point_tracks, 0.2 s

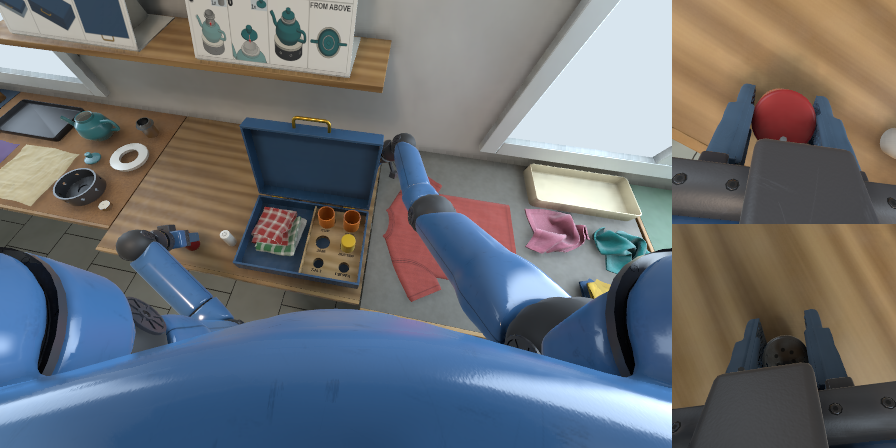R 85 -239 949, -58 4 81, 50 -77 39, 35. L -494 48 801, -8 -2 100, 98 -16 8, 48. Base. Head 0 63. Camera 783, 0 -45 -89
0: (378.9, 153.4, 0.851)
1: (353.4, 166.7, 0.938)
2: (359.9, 157.2, 0.960)
10: (162.9, 240.6, 0.682)
11: (196.1, 235.7, 0.804)
12: (174.9, 239.1, 0.798)
base: (0.000, 0.000, 0.000)
head: (0.002, 1.099)

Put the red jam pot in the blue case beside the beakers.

0: (379.4, 152.1, 0.845)
1: (353.9, 165.1, 0.933)
2: (359.9, 156.4, 0.953)
10: (160.6, 238.7, 0.671)
11: (193.8, 234.1, 0.793)
12: (173.8, 237.3, 0.788)
